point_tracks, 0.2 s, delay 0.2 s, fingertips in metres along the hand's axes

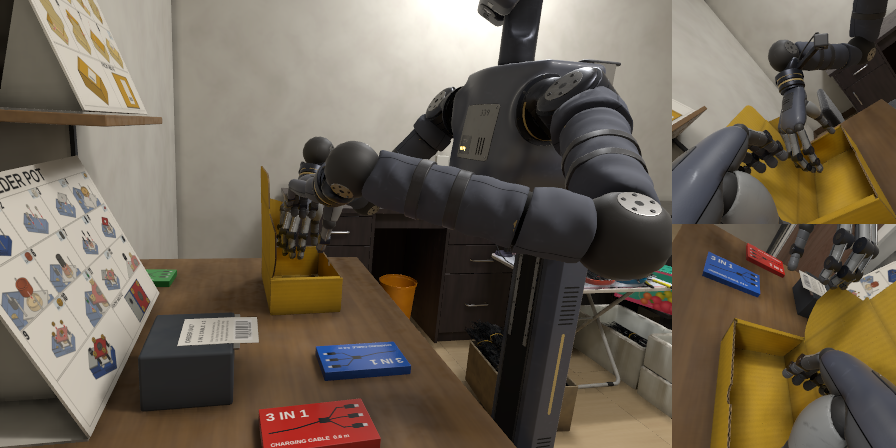R -64 48 942, -5 97 22, -28 20 -94, 90, tips 15 -6 124, 21 99 125, 4 99 125, -12 99 121, -27 96 106. L -37 7 763, -22 75 62, 28 66 -70, 70, tips 15 -4 125, 21 -89 125, 4 -89 125, -13 -90 121, -27 -90 109. Base. Camera 1133, 5 -97 -22
0: (307.6, 190.4, 0.915)
1: (313.6, 239.5, 0.994)
2: (296.2, 252.1, 0.890)
3 thumb: (0.015, -0.006, 0.124)
4 index: (0.021, 0.099, 0.125)
5 middle: (0.004, 0.099, 0.125)
6 ring: (-0.012, 0.099, 0.121)
7 little: (-0.027, 0.096, 0.106)
10: (328.5, 170.1, 0.688)
11: (320.7, 244.8, 0.731)
12: (307.9, 210.4, 0.794)
13 thumb: (0.015, -0.004, 0.125)
14 index: (0.021, -0.089, 0.125)
15 middle: (0.004, -0.089, 0.125)
16 ring: (-0.013, -0.090, 0.121)
17 little: (-0.027, -0.090, 0.109)
base: (0.000, 0.000, 0.000)

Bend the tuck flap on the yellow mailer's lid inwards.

0: (306.4, 205.2, 0.909)
1: (312.4, 253.6, 0.987)
2: (294.8, 267.8, 0.883)
6 ring: (-0.012, 0.100, 0.121)
7 little: (-0.028, 0.099, 0.105)
10: (323.5, 162.6, 0.652)
11: (314.4, 233.4, 0.720)
12: (296.5, 192.6, 0.764)
13 thumb: (0.015, -0.005, 0.125)
16 ring: (-0.012, -0.090, 0.121)
17 little: (-0.028, -0.091, 0.108)
